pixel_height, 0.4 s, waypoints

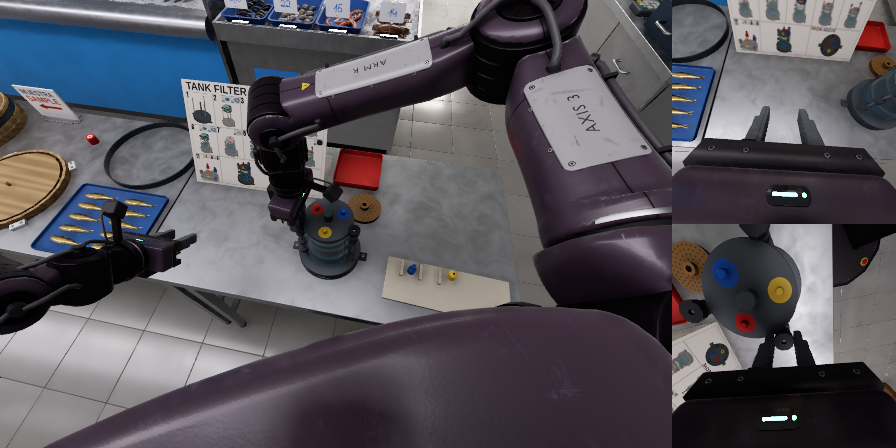R -83 525 330, 0 100 0, -31 0 -95, 27. L -334 527 290, 14 70 70, 98 -1 -19, 40. Base. Head -17 58. Camera 714, 0 85 52, 100 0 0

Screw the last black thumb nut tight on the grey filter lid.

R297220190500591500515 L179236187500499501500 B500500501
